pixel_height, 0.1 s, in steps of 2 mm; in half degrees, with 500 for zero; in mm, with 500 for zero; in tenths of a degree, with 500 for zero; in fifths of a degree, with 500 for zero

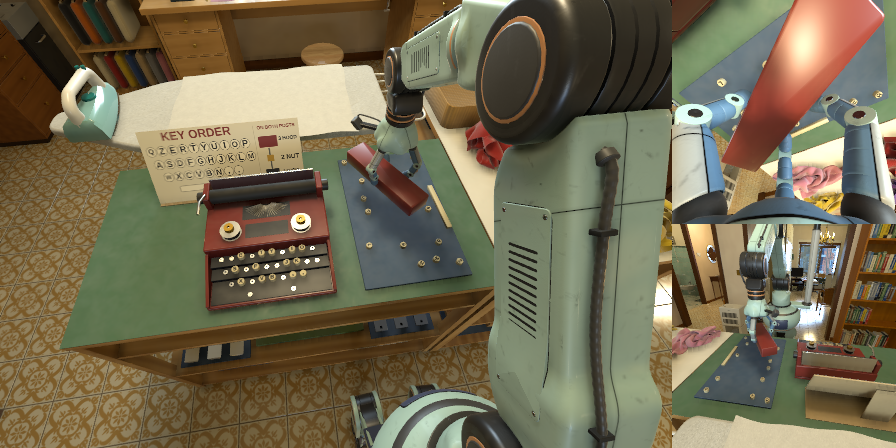R 130 540 519, 1 100 0, 78 -1 62, 64, tips 0 -48 147, 31 20 146, -30 19 146. Base. Head -8 56. Camera 1515, 0 83 56, 100 0 0

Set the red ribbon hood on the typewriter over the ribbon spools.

R374166500499484500485t500525495i494482496m504484497 B500500500 E500499
